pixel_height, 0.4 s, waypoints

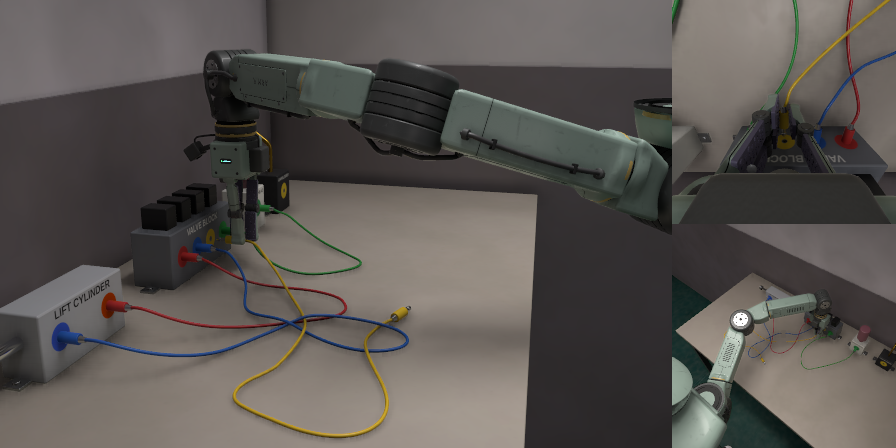R -151 322 1081, 1 100 0, -27 0 -96, 12. Base. Camera 380, 0 28 96, 100 0 0

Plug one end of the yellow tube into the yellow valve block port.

R237231058500501500488 B501499500
